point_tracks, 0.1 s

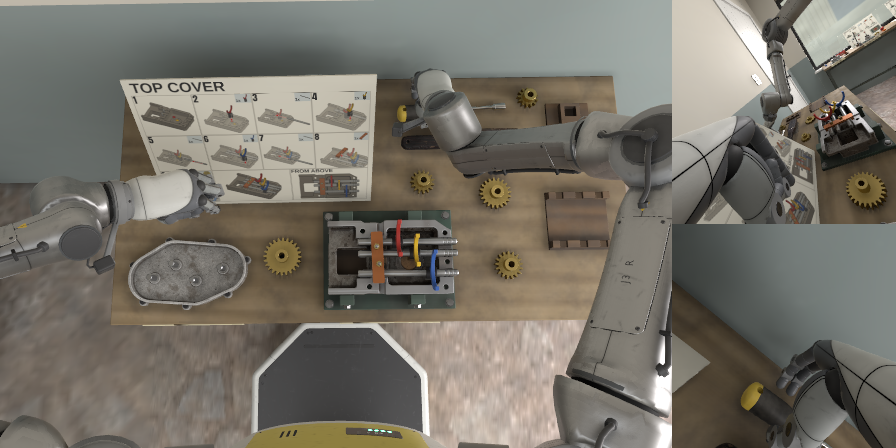R 177 -242 1077, 4 17 98, -6 -98 18, 46, tips 13 19 134, 26 82 135, 7 81 136, -11 43 71. L -209 -27 877, 34 10 94, -89 37 28, 0, tips 22 -48 87, 19 -51 134, 6 -47 80, -11 -43 72. Base. Camera 1051, -1 -18 -98
0: (427.8, 81.2, 0.959)
1: (421.4, 121.8, 1.072)
2: (418.7, 91.8, 1.083)
3: (0.013, 0.019, 0.134)
4: (0.026, 0.082, 0.135)
5: (0.007, 0.081, 0.136)
6: (-0.011, 0.043, 0.071)
10: (166.3, 196.9, 0.765)
11: (207.1, 209.2, 0.880)
12: (216.7, 204.8, 0.874)
13: (0.022, -0.048, 0.087)
14: (0.019, -0.051, 0.134)
15: (0.006, -0.047, 0.080)
16: (-0.011, -0.043, 0.072)
base: (0.000, 0.000, 0.000)

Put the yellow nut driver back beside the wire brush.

0: (430.3, 75.6, 0.935)
1: (423.5, 117.9, 1.048)
2: (420.7, 87.2, 1.059)
5: (0.006, 0.082, 0.136)
6: (-0.011, 0.044, 0.070)
10: (166.4, 197.1, 0.765)
11: (207.1, 209.3, 0.880)
12: (216.8, 204.9, 0.874)
14: (0.019, -0.052, 0.135)
15: (0.007, -0.047, 0.080)
16: (-0.011, -0.043, 0.071)
